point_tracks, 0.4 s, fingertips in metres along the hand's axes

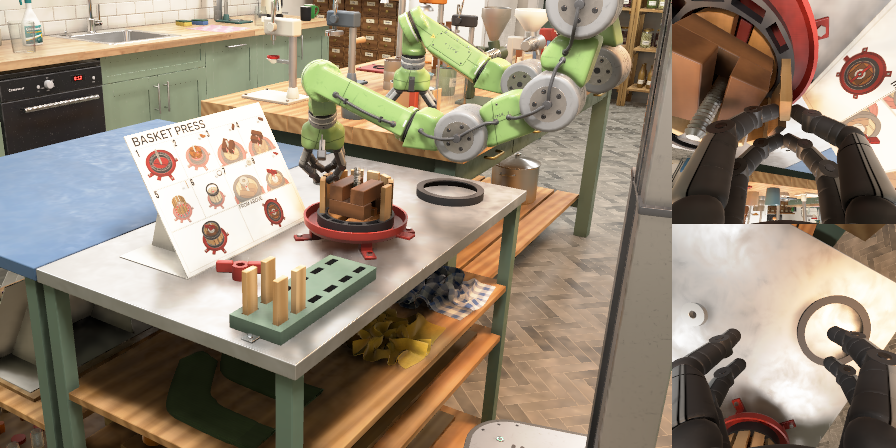R 191 -269 1952, -1 85 53, 99 6 -8, 89, tips 19 -52 147, 18 53 147, -18 53 147, -18 -52 147. L -27 -115 1675, 0 68 73, -100 -3 4, 8, tips 18 12 146, 18 -11 146, -18 -6 146, -18 5 147. Base. Camera 630, 2 -93 -36
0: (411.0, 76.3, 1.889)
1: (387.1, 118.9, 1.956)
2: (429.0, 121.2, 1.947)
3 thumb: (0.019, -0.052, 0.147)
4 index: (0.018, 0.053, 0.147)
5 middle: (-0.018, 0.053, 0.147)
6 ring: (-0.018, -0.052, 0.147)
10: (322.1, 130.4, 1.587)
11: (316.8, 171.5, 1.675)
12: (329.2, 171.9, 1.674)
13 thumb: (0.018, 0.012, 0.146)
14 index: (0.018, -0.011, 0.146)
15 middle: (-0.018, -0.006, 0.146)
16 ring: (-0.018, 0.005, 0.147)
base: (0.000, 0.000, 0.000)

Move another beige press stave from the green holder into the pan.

0: (411.0, 76.3, 1.889)
1: (387.0, 119.0, 1.957)
2: (429.0, 121.2, 1.948)
3 thumb: (0.019, -0.053, 0.147)
6 ring: (-0.018, -0.053, 0.147)
10: (321.7, 123.1, 1.578)
11: (315.2, 164.7, 1.667)
12: (330.1, 165.2, 1.665)
13 thumb: (0.018, 0.016, 0.145)
14 index: (0.018, -0.015, 0.145)
15 middle: (-0.018, -0.009, 0.146)
16 ring: (-0.018, 0.009, 0.146)
